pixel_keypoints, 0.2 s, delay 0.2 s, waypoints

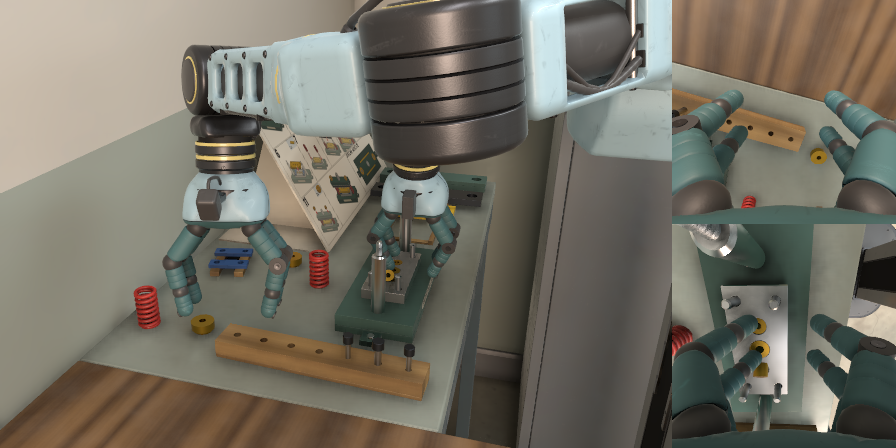R 106 46 883, 4 86 51, 96 12 -26, 44, tips 19 -30 131, 19 30 131, -19 30 131, -19 -30 130. L -110 77 668, 0 98 20, -100 -1 5, 69, tips 19 42 131, 19 -42 131, -19 -43 131, -19 43 131. Base. Camera 1273, -1 -92 -40

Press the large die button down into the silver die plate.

R577449507551558508600567506t500499500i500500500m500500500r500499501 L390438500349607500437610500t500500500i500500500m500500500r500500500 B500500500
